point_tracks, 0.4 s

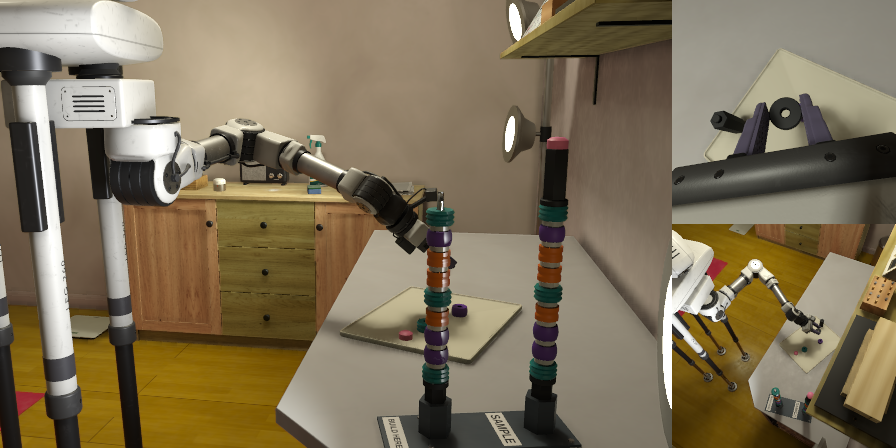R 241 78 1396, 73 62 28, 19 20 -96, 36. Base. Camera 499, -1 -98 -21
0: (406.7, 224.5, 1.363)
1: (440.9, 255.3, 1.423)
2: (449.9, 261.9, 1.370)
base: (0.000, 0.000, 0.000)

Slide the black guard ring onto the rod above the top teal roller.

0: (396.2, 200.4, 1.276)
1: (439.9, 238.1, 1.303)
2: (440.5, 243.5, 1.258)
